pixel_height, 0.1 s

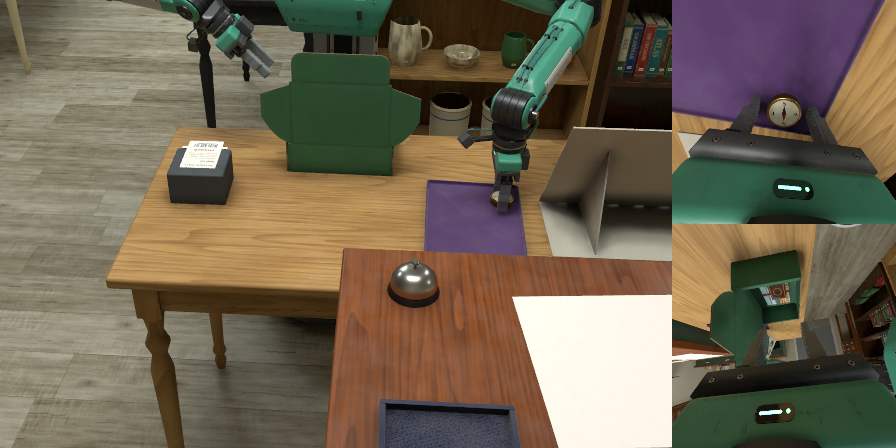R -153 746 1646, 71 71 -5, 6 1 100, 49. L 353 934 1403, 0 100 -1, 8 1 100, 69. Base. Camera 954, 0 58 81, 100 0 0

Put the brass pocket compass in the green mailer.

R265065207500500500500 L500196020500500500496 B500500500
